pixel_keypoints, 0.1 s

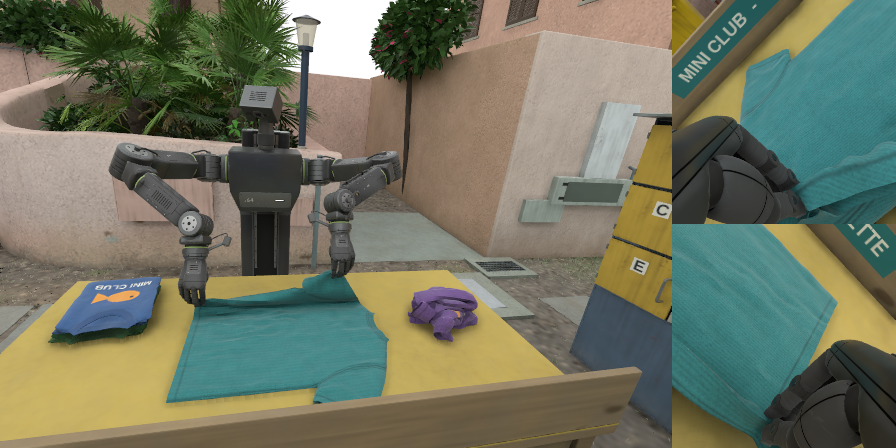R -357 204 864, -11 88 47, 19 48 -85, 0, tips 12 31 105, 18 42 105, 4 44 105, -11 38 102, -23 40 92. L -4 140 919, -11 88 47, -19 -48 86, 0, tips 13 -34 105, 18 -44 106, 3 -40 106, -10 -38 103, -23 -40 92. Base. Camera 1329, 7 -94 -32

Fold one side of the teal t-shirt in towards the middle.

R361559498366609499365617499t508544470i497475486m500486492r500500500l500500500 L502519495497570495498577495t507456468i497527484m502514491r500500500l500500500 B500500500
